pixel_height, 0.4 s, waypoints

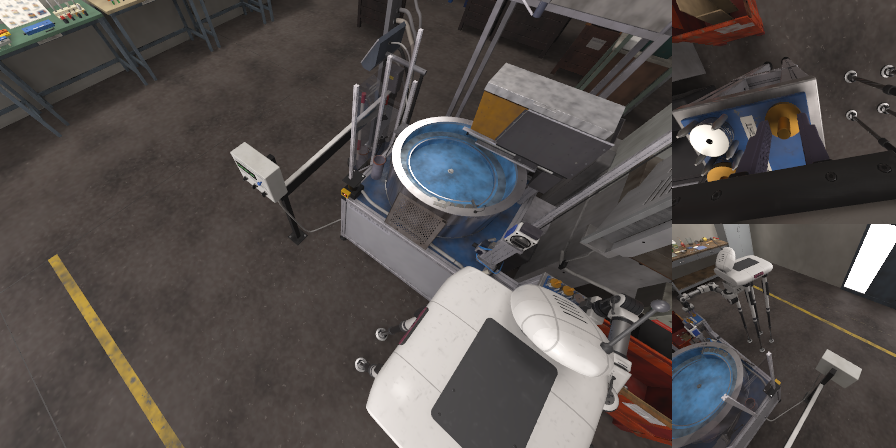R 1068 1177 159, 0 100 -1, -65 -1 -76, 32. Base. Camera 1235, -1 88 47, 100 1 0

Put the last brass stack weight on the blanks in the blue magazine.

R574313054500500500468 B500500500
